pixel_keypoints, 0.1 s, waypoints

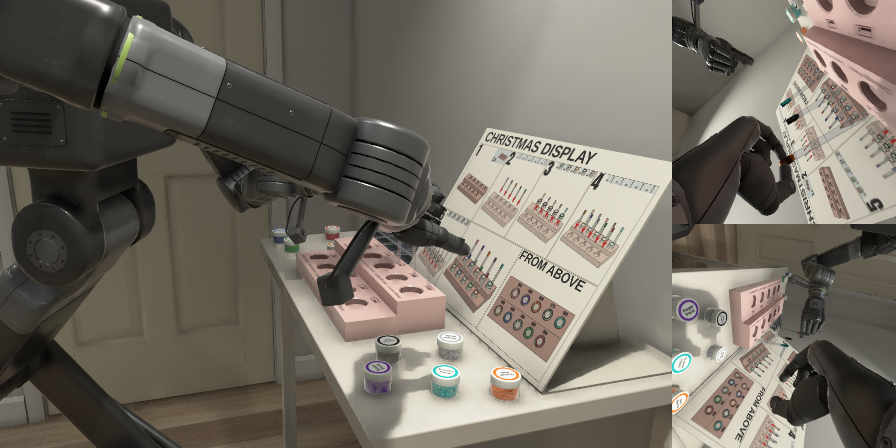R 126 21 639, 77 37 52, -47 -23 85, 12, tips 15 28 124, 15 66 126, 6 44 74, -10 41 65, -22 39 59. L 116 -58 913, 97 -7 22, -23 -21 95, 0, tips 18 -35 106, 19 -56 108, 7 -45 62, -10 -42 56, -22 -42 51. Base. Camera 367, 0 -96 -26

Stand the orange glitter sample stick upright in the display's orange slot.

R532464501618532503602522497i500500500m500500500r500500500l500500499 L499449499568443503574447498t500495497i501506497m500501501r500500500l500500500 B500500500
